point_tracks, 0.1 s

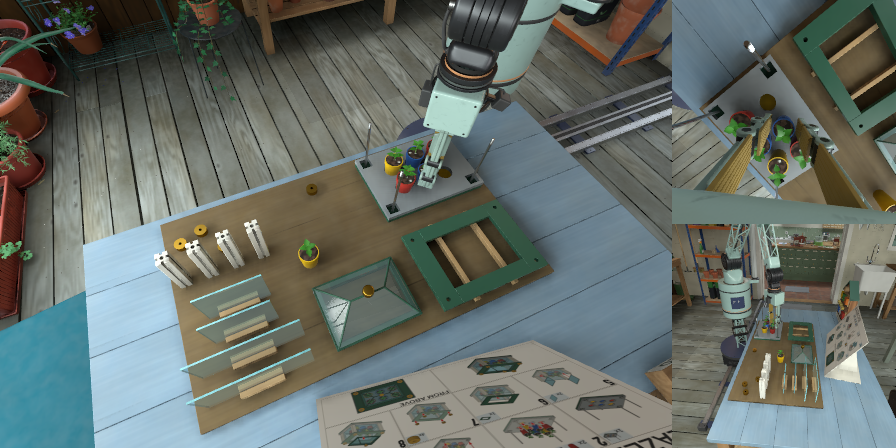R 213 -124 771, 0 50 86, -37 80 -47, 50. Base. Camera 680, -1 -50 -86
0: (444.1, 128.0, 0.667)
1: (433.4, 156.7, 0.787)
2: (425.9, 179.3, 0.754)
base: (0.000, 0.000, 0.000)

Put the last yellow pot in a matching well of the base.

0: (445.2, 125.2, 0.661)
1: (434.5, 153.7, 0.782)
2: (426.3, 178.2, 0.747)
